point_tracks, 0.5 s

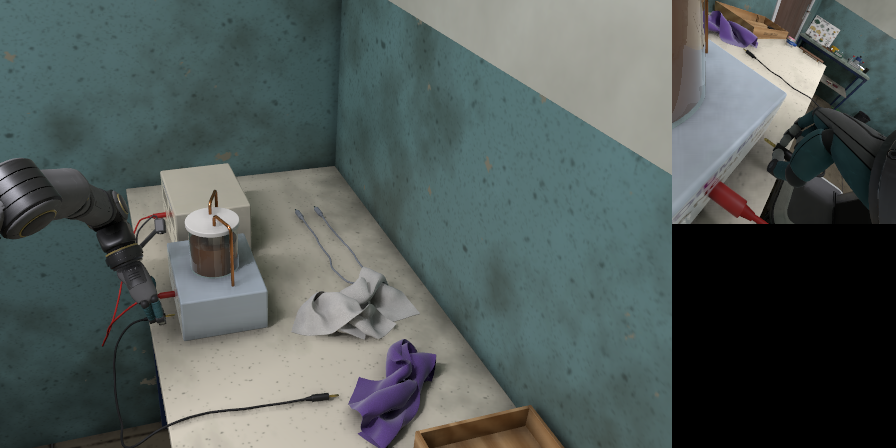R -313 171 1298, 24 79 57, 35 48 -81, 2, tips 16 28 91, 16 47 92, 6 38 53. Base. Camera 836, 4 -87 -50
0: (133.9, 268.4, 1.229)
1: (159.6, 315.0, 1.306)
2: (161.5, 322.3, 1.289)
3: (0.016, 0.028, 0.091)
4: (0.016, 0.047, 0.092)
5: (0.006, 0.038, 0.053)
base: (0.000, 0.000, 0.000)

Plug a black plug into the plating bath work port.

0: (141.0, 267.3, 1.232)
1: (166.3, 314.2, 1.308)
2: (168.1, 320.7, 1.292)
3: (0.017, 0.032, 0.090)
4: (0.017, 0.043, 0.090)
